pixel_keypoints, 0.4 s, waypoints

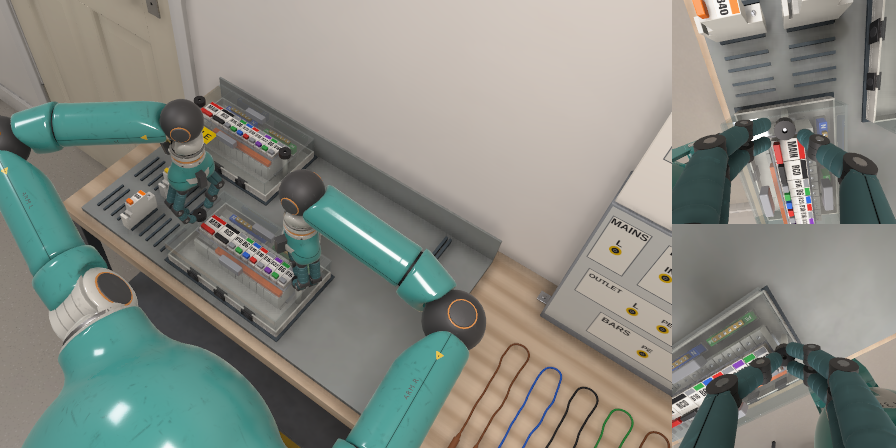R -65 92 1190, -6 60 80, 43 74 -52, 4, tips 0 -11 145, 12 10 147, -12 10 147. L -269 -32 1270, -6 60 80, 75 -50 43, 28, tips 0 23 145, 12 -22 147, -12 -22 146. Base. Camera 1126, 6 -59 -80

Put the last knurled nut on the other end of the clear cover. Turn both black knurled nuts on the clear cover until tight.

R464522508459570508467587506t500500500i500500500m500500500 L356416507370467507356486506t500500500i500500500m500500500 B500500500
